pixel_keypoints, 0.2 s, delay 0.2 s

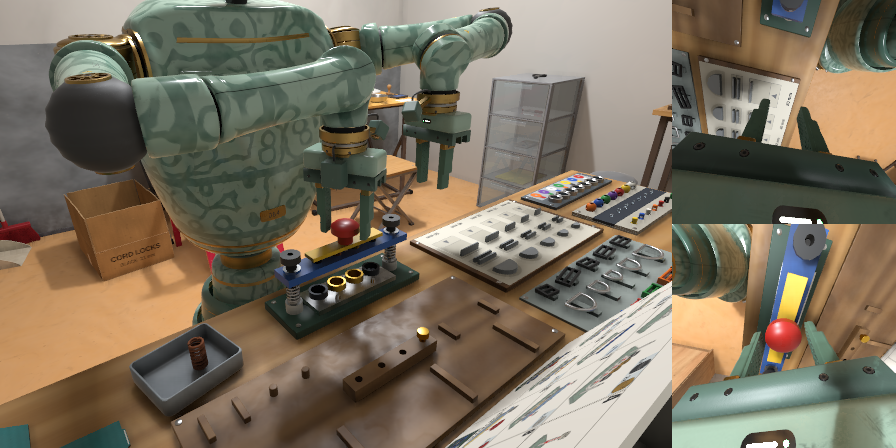R 14 4 639, 2 90 43, 90 17 -40, 54. L 174 -82 761, 3 91 42, -60 -32 74, 38. Base. Camera 1199, -2 -90 -43

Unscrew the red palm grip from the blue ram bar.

R506388500502496500515510500 L599330500 B500500500
